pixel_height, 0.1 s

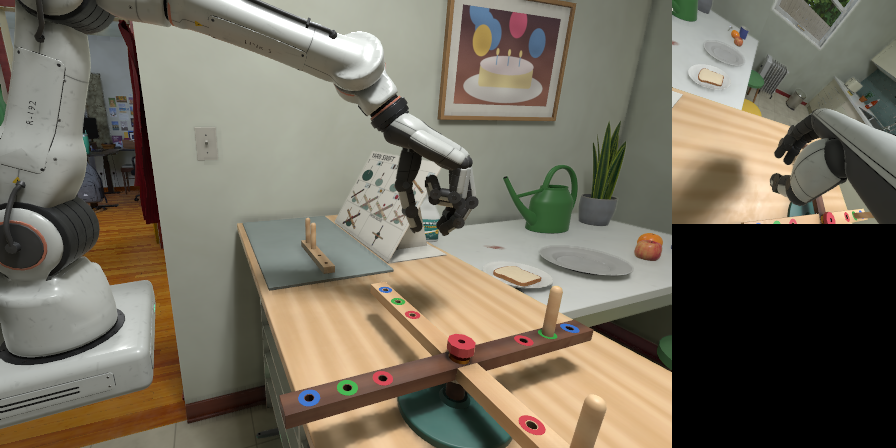R 173 172 608, 2 100 -1, 100 -2 -6, 27, tips 21 42 176, 34 91 178, 9 91 178, -14 57 94, -30 55 85. Base. Camera 367, 0 28 96, 100 -1 0

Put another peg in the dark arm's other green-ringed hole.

R405217190501497502499t500500501i500500501m500500500r500500500l500501499 B500500500
